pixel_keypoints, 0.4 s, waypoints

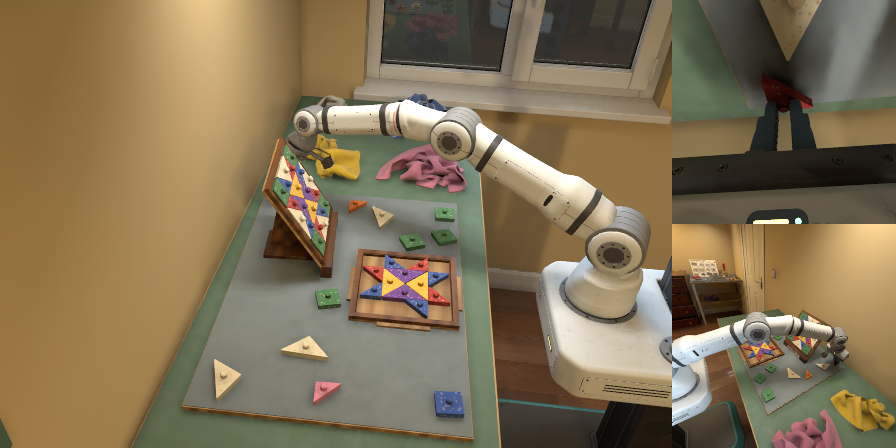R -159 -99 1641, -44 69 57, -14 58 -80, 12. Base. Camera 925, 2 -81 -58

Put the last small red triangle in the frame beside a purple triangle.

R474371490456419488454426492
